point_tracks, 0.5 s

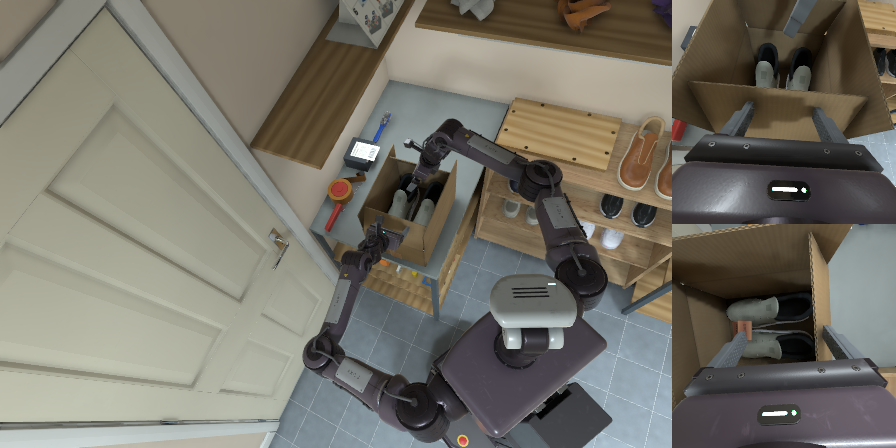R 292 -177 1482, -13 30 94, 45 -83 33, 110. L 203 7 1437, 47 -39 79, 87 31 -37, 85. Base. Camera 2394, -23 -41 -88
0: (427.3, 159.3, 1.369)
1: (408.8, 188.6, 1.461)
2: (422.5, 159.9, 1.503)
10: (379.7, 239.2, 1.342)
11: (407.1, 229.6, 1.417)
12: (379.3, 220.3, 1.456)
base: (0.000, 0.000, 0.000)

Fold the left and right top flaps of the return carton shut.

0: (422.8, 175.9, 1.389)
1: (404.8, 204.0, 1.480)
2: (418.4, 175.5, 1.524)
10: (385.6, 233.0, 1.382)
11: (412.0, 224.0, 1.458)
12: (384.9, 215.0, 1.497)
